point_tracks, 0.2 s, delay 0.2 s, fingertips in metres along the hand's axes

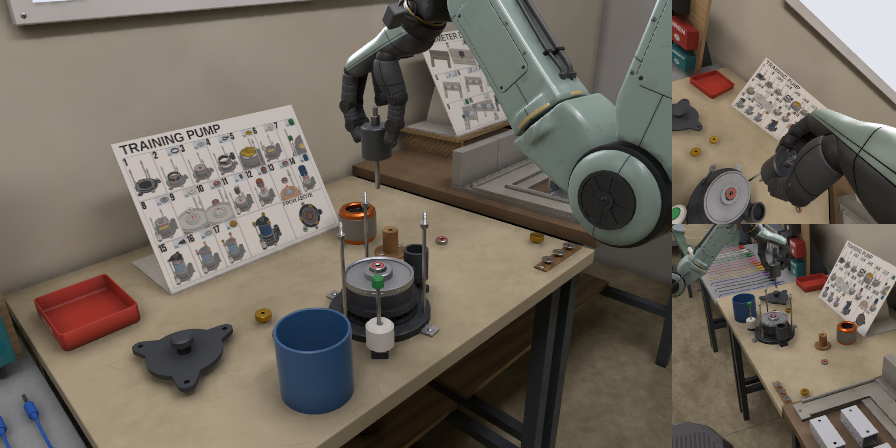R 60 -139 821, 6 90 42, -66 -28 70, 37, tips 20 27 149, 31 83 151, 8 83 149, -13 52 68. Base. Camera 516, -6 -91 -40
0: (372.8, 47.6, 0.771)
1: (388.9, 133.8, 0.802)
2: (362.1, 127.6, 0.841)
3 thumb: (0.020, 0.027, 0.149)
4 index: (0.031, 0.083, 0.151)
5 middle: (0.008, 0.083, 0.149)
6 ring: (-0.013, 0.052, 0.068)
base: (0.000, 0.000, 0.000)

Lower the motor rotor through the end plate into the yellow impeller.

0: (370.4, 57.2, 0.758)
1: (383.9, 143.5, 0.793)
2: (362.1, 139.3, 0.820)
3 thumb: (0.024, 0.059, 0.139)
4 index: (0.028, 0.065, 0.146)
5 middle: (0.008, 0.070, 0.145)
